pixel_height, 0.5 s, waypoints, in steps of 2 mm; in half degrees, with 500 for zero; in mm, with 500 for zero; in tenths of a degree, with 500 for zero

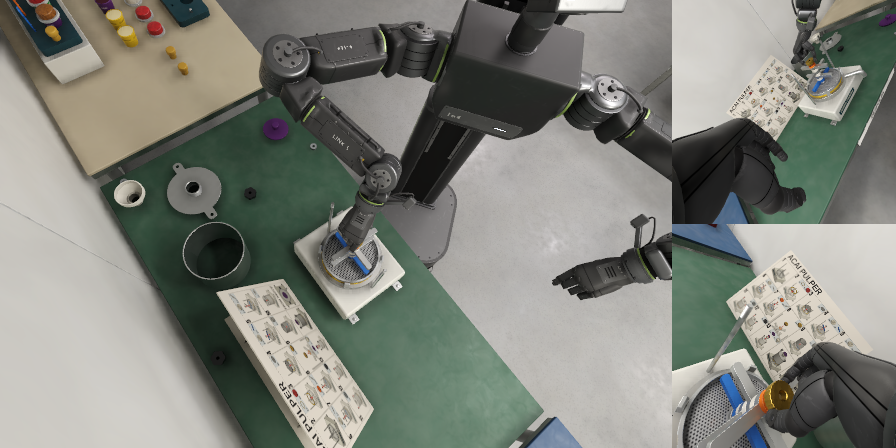R 113 861 290, 1 100 0, -51 1 -86, 16, tips 11 19 104, 13 59 105, 6 36 54, -8 34 49, -18 34 44. L 537 743 175, 0 100 0, 97 0 22, 22, tips 12 -15 104, 12 -63 105, 5 -36 62, -8 -34 55, -18 -33 50. Base. Camera 1844, 7 93 36, 100 -7 0

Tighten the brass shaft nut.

R356240492499516502485t506517495i503480494m500501499r500501499l500500500 L567279551500500500501t500500500i500500500m500500500r500500500l500500500 B500500500
